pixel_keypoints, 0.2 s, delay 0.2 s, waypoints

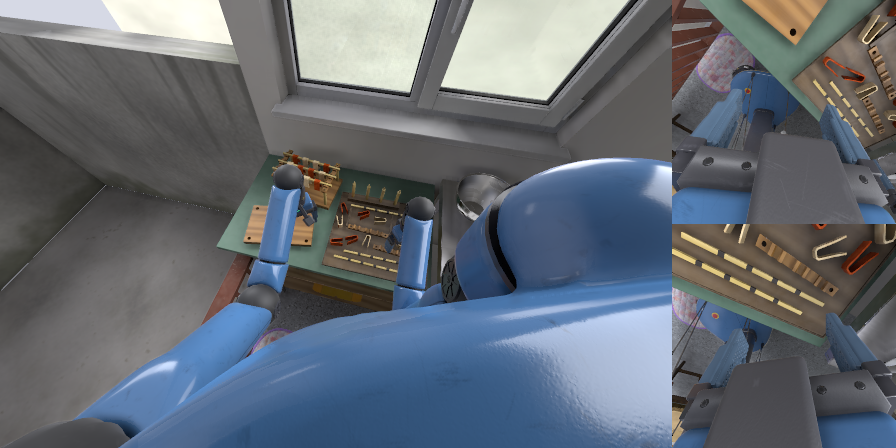R 237 73 827, 0 50 86, 92 -33 19, 94. L -124 -5 778, 0 51 86, 92 -33 19, 94. Base. Camera 955, 0 -51 -86

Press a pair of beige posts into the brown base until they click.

R572504501 L458466502479488501448505501 B530514417
